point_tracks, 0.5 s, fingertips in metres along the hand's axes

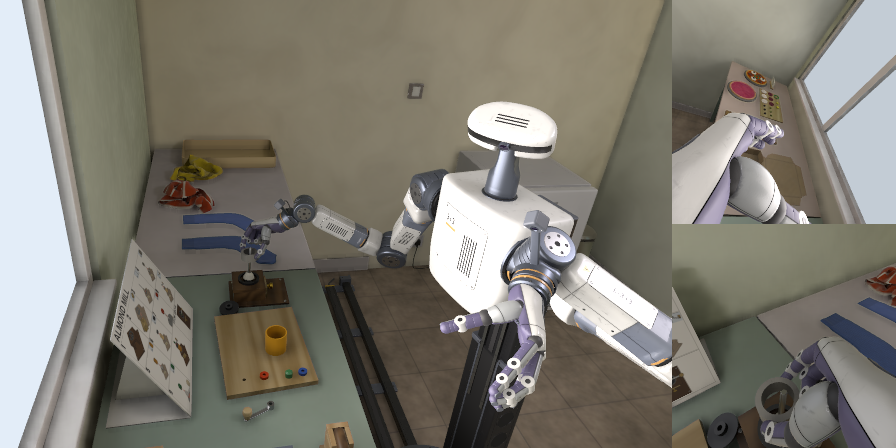R -272 87 1639, -44 90 -7, -80 -34 50, 31, tips 15 14 124, 15 74 125, 6 45 63, -10 43 56, -22 41 51. L 180 176 687, -90 43 -12, -36 -53 77, 96, tips 15 12 123, 21 -106 124, 4 -106 125, -13 -107 122, -28 -104 102. Base. Camera 1040, 8 -88 -48
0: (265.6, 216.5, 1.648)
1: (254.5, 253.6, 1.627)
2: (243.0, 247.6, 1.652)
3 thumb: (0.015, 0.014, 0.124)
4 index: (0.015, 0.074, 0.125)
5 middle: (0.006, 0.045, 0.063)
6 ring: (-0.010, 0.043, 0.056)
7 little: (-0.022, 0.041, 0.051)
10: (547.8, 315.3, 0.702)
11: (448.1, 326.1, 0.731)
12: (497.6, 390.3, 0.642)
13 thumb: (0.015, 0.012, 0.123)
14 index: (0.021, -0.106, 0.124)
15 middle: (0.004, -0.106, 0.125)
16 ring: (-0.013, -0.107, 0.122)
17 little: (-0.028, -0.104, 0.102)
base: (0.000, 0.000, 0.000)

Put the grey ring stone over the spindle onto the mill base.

0: (264.5, 234.0, 1.674)
1: (251.7, 269.8, 1.656)
2: (243.9, 265.5, 1.674)
3 thumb: (0.016, 0.025, 0.123)
4 index: (0.016, 0.062, 0.123)
6 ring: (-0.010, 0.044, 0.055)
7 little: (-0.021, 0.041, 0.051)
10: (547.9, 315.5, 0.702)
11: (448.1, 326.3, 0.731)
12: (497.6, 390.5, 0.642)
